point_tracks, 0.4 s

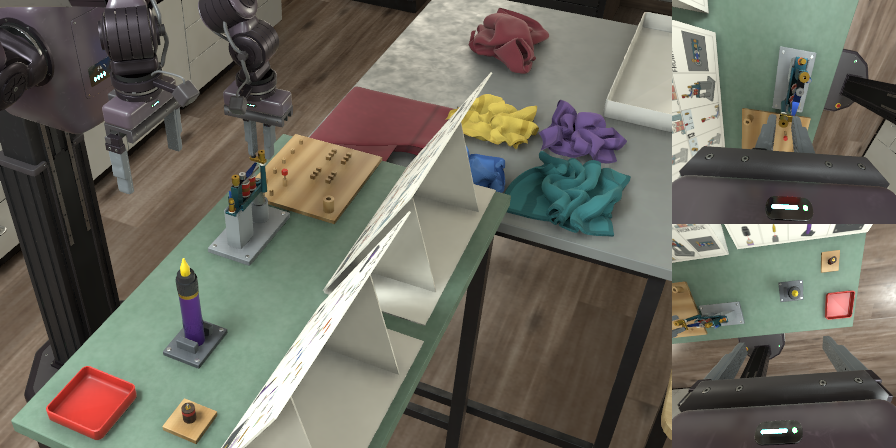R -272 -90 1243, -1 77 64, -44 57 -69, 110. L -135 -135 1525, 0 77 64, -93 -23 28, 22. Base. Camera 1047, 0 -77 -63
0: (138.3, 90.5, 1.167)
1: (175.3, 139.6, 1.288)
2: (122.6, 185.5, 1.198)
10: (256.2, 90.4, 1.448)
11: (249.7, 145.8, 1.531)
12: (270.7, 150.7, 1.519)
base: (0.000, 0.000, 0.000)

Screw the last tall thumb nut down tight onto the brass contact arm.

0: (138.2, 90.6, 1.167)
1: (175.2, 139.8, 1.288)
2: (122.5, 185.6, 1.198)
10: (256.5, 90.8, 1.448)
11: (252.6, 148.1, 1.527)
12: (267.9, 148.9, 1.525)
